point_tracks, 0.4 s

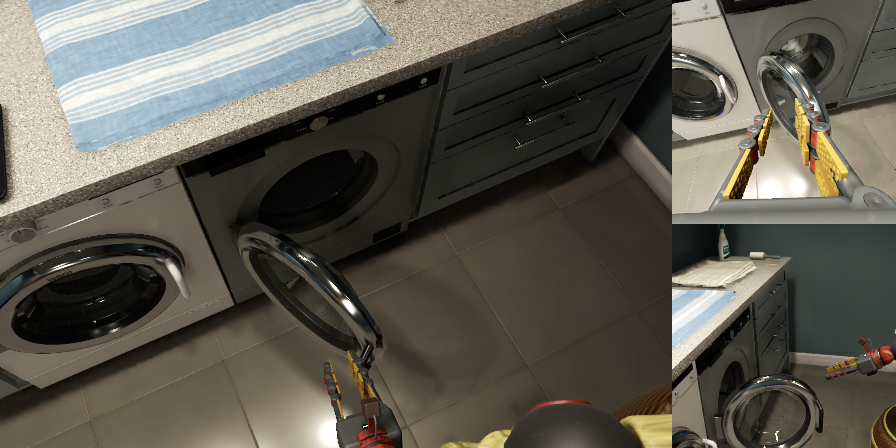R 11 255 1049, -26 -48 84, 96 -21 18, 32. Camera 1766, -1 -48 -88
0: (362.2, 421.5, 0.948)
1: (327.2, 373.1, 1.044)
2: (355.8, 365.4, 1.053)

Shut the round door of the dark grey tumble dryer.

0: (353.2, 398.6, 1.048)
1: (330.0, 360.6, 1.153)
2: (340.3, 357.0, 1.156)
